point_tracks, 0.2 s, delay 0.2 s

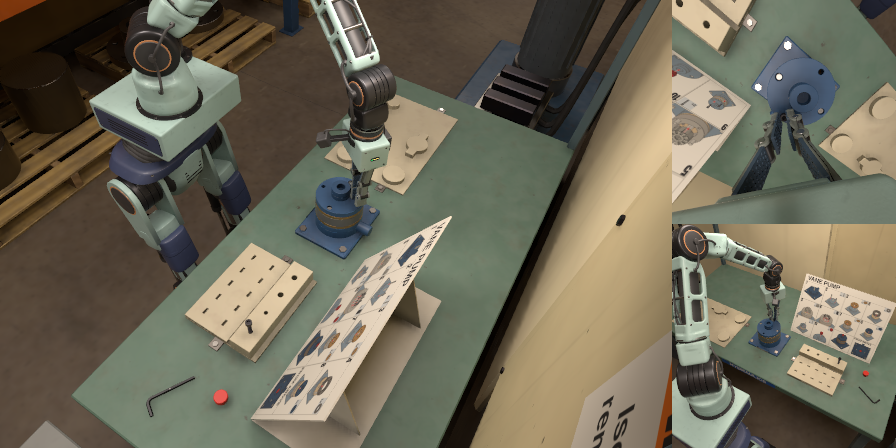R 50 -64 1074, -4 62 78, -37 -74 56, 10. Base. Camera 924, 4 -62 -78
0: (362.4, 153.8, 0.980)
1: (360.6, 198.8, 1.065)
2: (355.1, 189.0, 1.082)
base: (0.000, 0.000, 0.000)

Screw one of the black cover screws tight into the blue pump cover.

0: (362.5, 153.6, 0.980)
1: (359.1, 201.6, 1.060)
2: (356.7, 186.2, 1.088)
